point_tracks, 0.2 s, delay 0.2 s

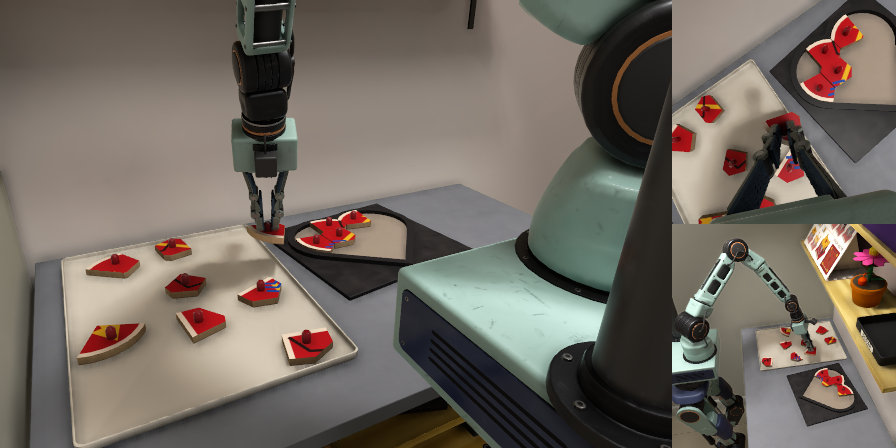R -118 -11 845, -7 72 69, 99 -5 15, 12. Base. Camera 1227, 2 -91 -41
0: (264.4, 160.8, 0.762)
1: (257.0, 217.3, 0.843)
2: (275.8, 216.5, 0.848)
base: (0.000, 0.000, 0.000)

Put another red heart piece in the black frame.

0: (270.1, 153.7, 0.824)
1: (277.8, 206.1, 0.909)
2: (290.4, 208.3, 0.900)
